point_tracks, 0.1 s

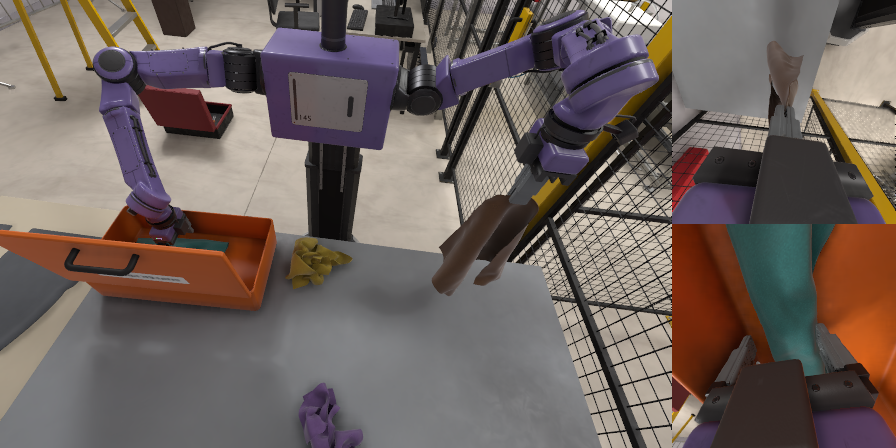R -458 58 914, -4 55 83, -10 83 -56, 87. L 323 -51 542, -4 62 79, 15 -77 62, 2. Base. Camera 1657, 4 -62 -78
0: (163.7, 219.6, 0.815)
1: (187.3, 227.4, 0.944)
2: (173.8, 258.4, 0.885)
10: (560.8, 137.1, 0.447)
11: (517.2, 189.6, 0.549)
12: (520.0, 198.7, 0.535)
base: (0.000, 0.000, 0.000)

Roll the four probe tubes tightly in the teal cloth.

0: (165.1, 221.7, 0.822)
1: (188.3, 229.2, 0.951)
2: (175.0, 260.1, 0.891)
10: (560.8, 137.0, 0.447)
11: (517.3, 190.0, 0.548)
12: (519.8, 198.1, 0.536)
